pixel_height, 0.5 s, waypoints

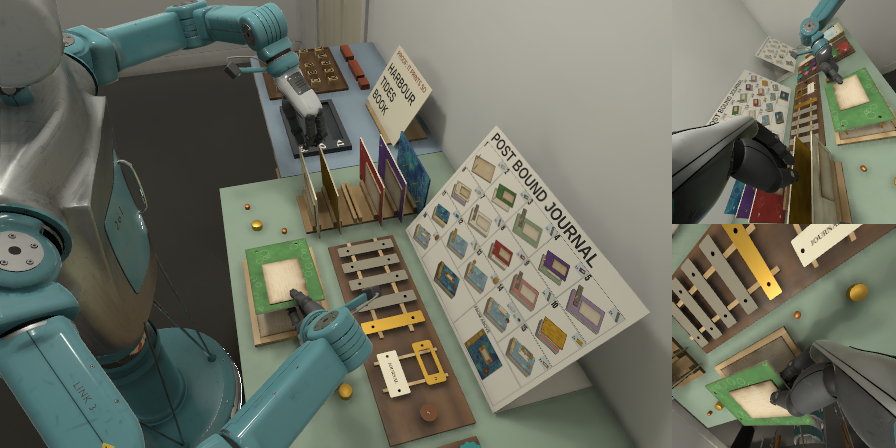R -68 697 445, -48 19 85, 4 98 -19, 0, tips 15 39 124, 21 53 126, 4 54 125. L -61 574 741, 0 100 0, -75 0 66, 6, tips 15 -36 125, 21 -57 125, 4 -57 125. Base. Camera 781, 0 74 67, 100 -1 0

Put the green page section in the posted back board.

R295300080499502499500t505536479i497474486m501489494 L303140208500500500501t500500500i500500500m500500500 B500500500
